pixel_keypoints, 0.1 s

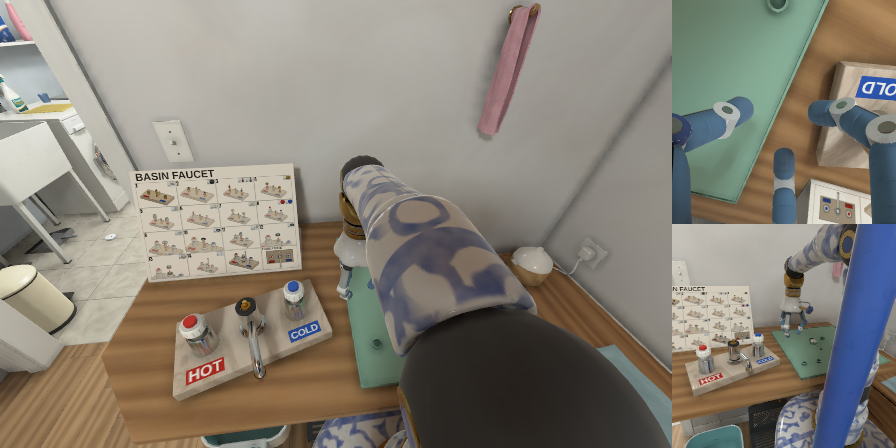R 42 129 553, 0 79 61, -100 -2 1, 45, tips 0 -34 146, 25 15 146, -25 14 146. Base. Camera 570, 0 -78 -62

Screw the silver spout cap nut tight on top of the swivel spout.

R537522535549582532517582530t500503500i502501501m498501501 B500500500
